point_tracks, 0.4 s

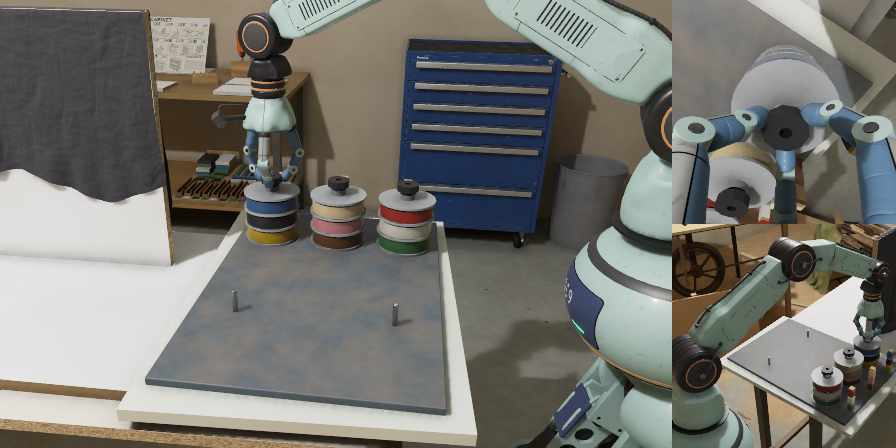R -119 -88 1101, -1 92 40, 14 -40 91, 32, tips 0 -23 147, 22 11 146, -20 14 146. Base. Camera 554, 2 -91 -41
0: (268.3, 111.0, 1.053)
1: (267.4, 180.0, 1.078)
2: (274.0, 170.8, 1.125)
3: (0.000, -0.023, 0.147)
4: (0.022, 0.011, 0.146)
5: (-0.020, 0.014, 0.146)
base: (0.000, 0.000, 0.000)

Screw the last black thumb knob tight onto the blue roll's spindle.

0: (268.0, 110.5, 1.052)
1: (264.4, 177.7, 1.086)
2: (276.2, 171.9, 1.116)
3: (0.000, -0.006, 0.140)
4: (0.002, 0.000, 0.136)
5: (-0.004, 0.001, 0.137)
